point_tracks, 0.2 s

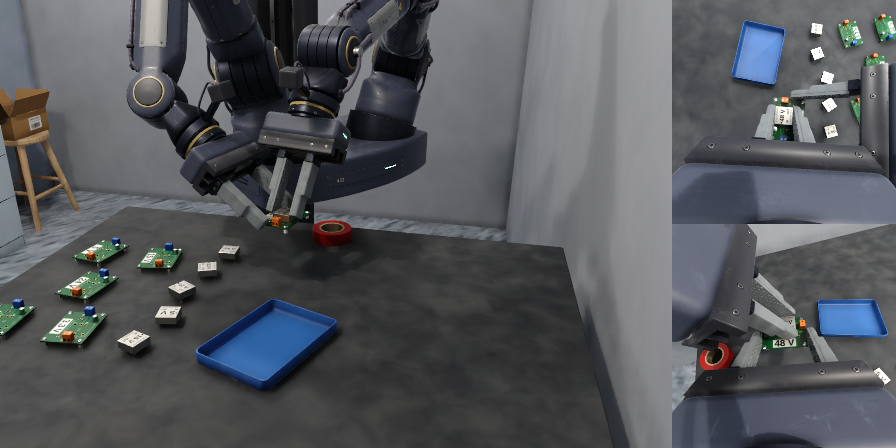R -85 -19 817, 72 68 -11, -45 34 -83, 64. L -66 -23 800, -25 96 -13, -90 -18 41, 24. Camera 396, 0 -92 -38
0: (209.5, 149.0, 0.830)
1: (287.9, 199.0, 0.851)
2: (254.7, 219.0, 0.782)
10: (308.5, 120.5, 0.816)
11: (270.6, 202.9, 0.809)
12: (299.4, 208.6, 0.791)

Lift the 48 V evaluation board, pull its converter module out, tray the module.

0: (209.7, 148.3, 0.829)
1: (286.0, 199.9, 0.847)
2: (256.7, 217.5, 0.786)
10: (309.9, 118.3, 0.819)
11: (278.3, 200.7, 0.803)
12: (291.4, 203.2, 0.795)
